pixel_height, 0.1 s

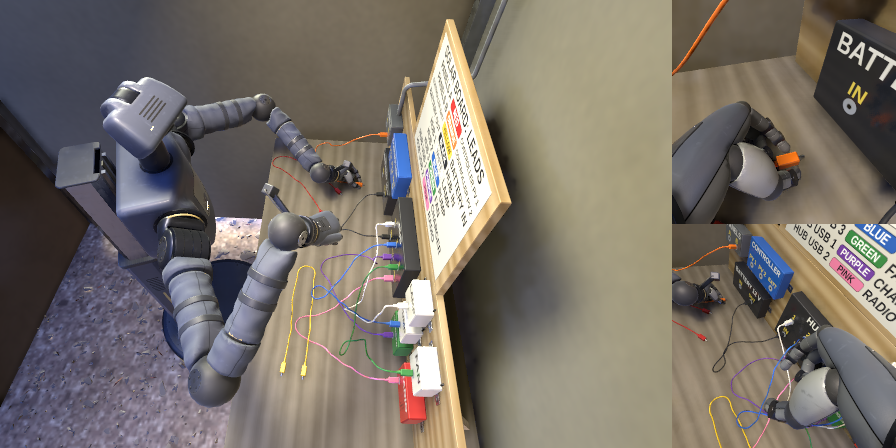R -13 753 476, -14 97 21, 83 0 56, 24, tips 15 20 125, 15 74 125, 7 43 74, -10 40 66, -21 39 60. L 143 1103 947, 64 76 -12, -17 -1 -98, 10, tips 16 -29 124, 15 -64 125, 6 -44 74, -10 -40 66, -21 -39 60. Base. Camera 1116, 4 83 56, 100 -5 0

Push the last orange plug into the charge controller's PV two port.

R316233363500500500499t500500500i500500500m500500500r500500500l500501500 L357182011500501500497t499496501i500502501m500500500r500500500l500500500
